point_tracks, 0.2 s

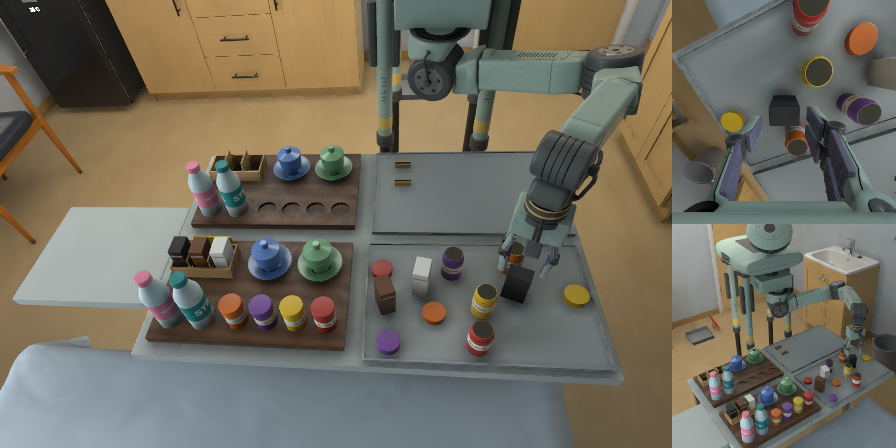R 342 70 807, 10 65 76, -88 -30 37, 56. Base. Camera 804, -10 -65 -76
0: (540.5, 218.2, 0.716)
1: (546.3, 268.7, 0.793)
2: (502.7, 254.9, 0.821)
base: (0.000, 0.000, 0.000)

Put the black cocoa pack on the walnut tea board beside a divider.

0: (536.7, 226.3, 0.733)
1: (542.8, 275.1, 0.809)
2: (500.2, 261.3, 0.837)
